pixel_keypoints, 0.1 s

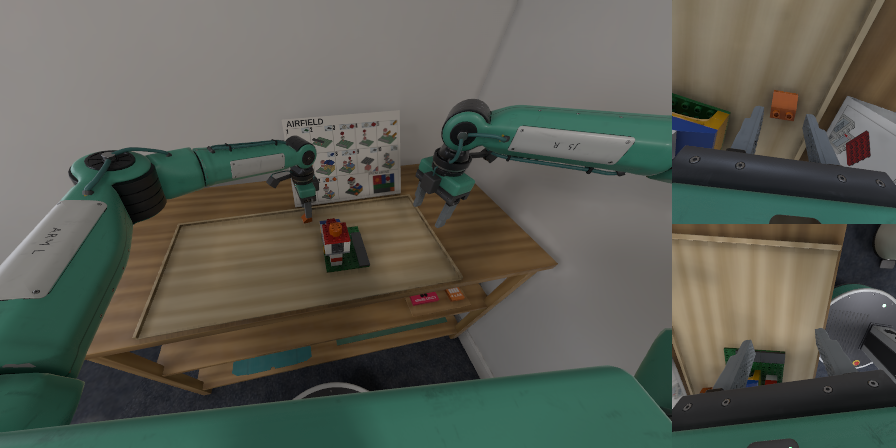R 227 -30 547, -1 69 72, 41 66 -63, 70. L -100 -50 757, -1 69 72, -34 -68 65, 46. Base. Camera 571, 0 -69 -73

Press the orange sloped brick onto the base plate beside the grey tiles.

R636415509601462508628496510 L466432500467467500472486500 B500500500
